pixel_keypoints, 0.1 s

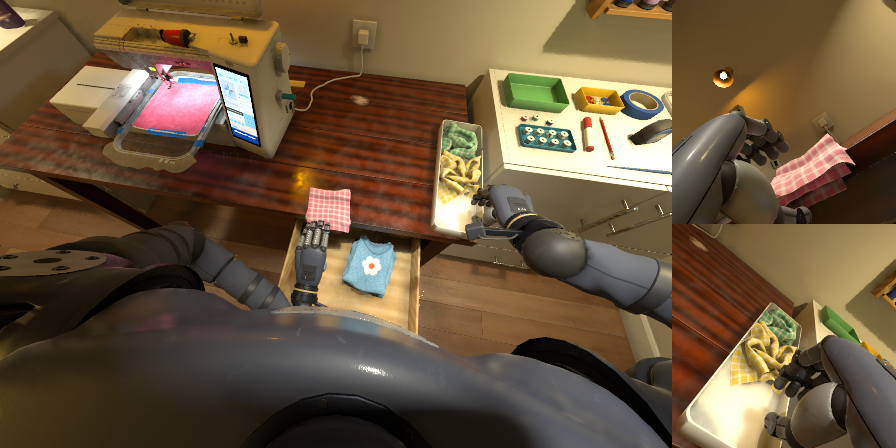R 337 -33 550, 5 14 99, 18 -97 13, 24, tips 15 27 125, 21 66 125, 4 66 125, -12 67 122, -27 69 109. L -31 35 629, 16 -60 78, -8 78 62, 60, tips 15 -9 125, 21 -84 125, 4 -85 125, -13 -85 122, -27 -87 109. Base. Camera 802, 0 -42 -91

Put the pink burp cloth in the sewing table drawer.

R674458500638493499640463501t500500500i500500500 L477573527487534515489508520t500500500i500500500r500500500l500500500 B500500500
